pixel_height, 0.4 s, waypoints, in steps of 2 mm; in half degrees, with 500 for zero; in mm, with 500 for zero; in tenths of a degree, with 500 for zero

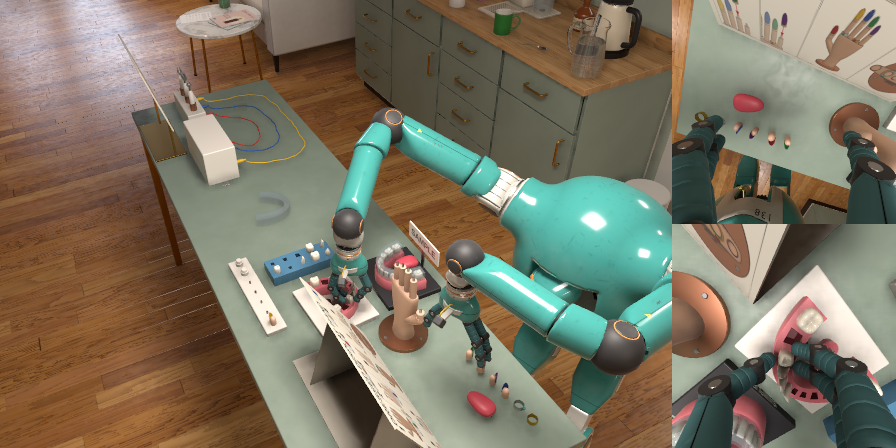R -13 1150 1123, -1 100 0, -98 -1 19, 17, tips 0 -18 146, 12 16 146, -12 17 147. L 210 1049 887, 0 100 0, -70 0 71, 126, tips 0 75 145, 12 -74 147, -12 -74 147. Base. Camera 2039, -3 63 78, 100 4 0

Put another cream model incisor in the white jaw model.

R341278460501501500492t500506498i500497499m500496499
